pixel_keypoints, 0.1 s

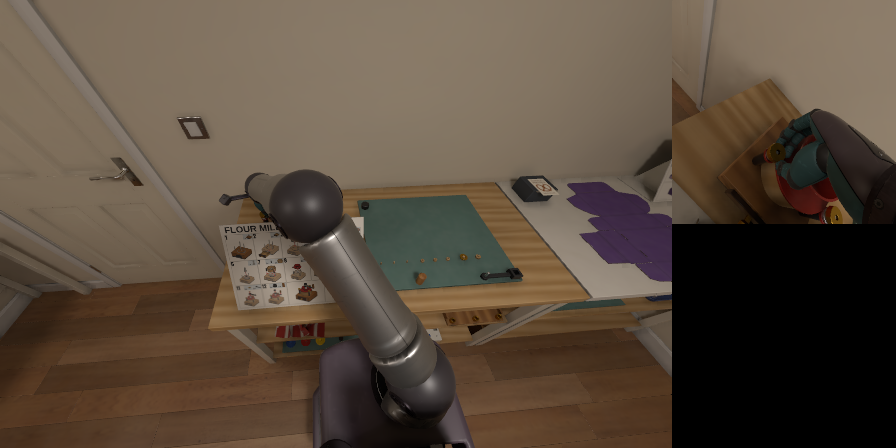R -261 -41 827, 0 65 76, -36 -71 61, 11, tips 10 33 122, 22 65 125, 6 54 122, -10 43 56, -22 42 51. Base. Camera 759, 0 -65 -76

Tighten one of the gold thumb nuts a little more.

R418445496428485500427480493t515526488i498480492m500497499r500500500l501499501 B500500500
